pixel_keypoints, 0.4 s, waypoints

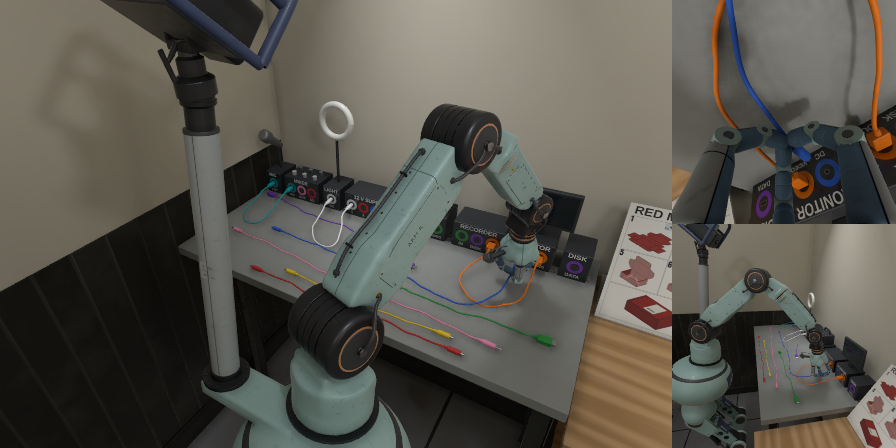R 469 136 1137, 15 72 68, 18 -70 70, 0, tips 0 -4 130, 9 7 131, -7 4 130. Base. Camera 786, -4 -84 -54

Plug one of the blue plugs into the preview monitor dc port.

R682530503676583500675570506t500515488i479486480m520489481 B500500500
